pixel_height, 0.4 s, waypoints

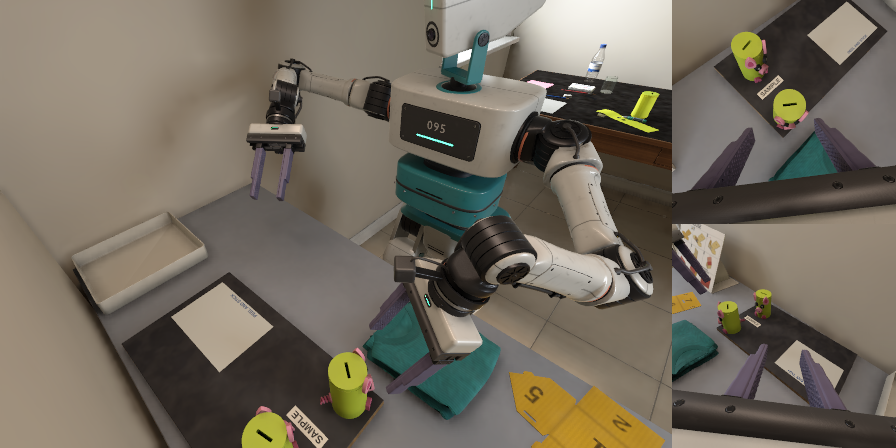R -174 417 640, -14 57 -81, -99 1 17, 50. L 57 503 297, -43 90 6, -18 -15 97, 92. Base. Camera 715, -3 62 78, 100 5 0

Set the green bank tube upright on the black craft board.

done
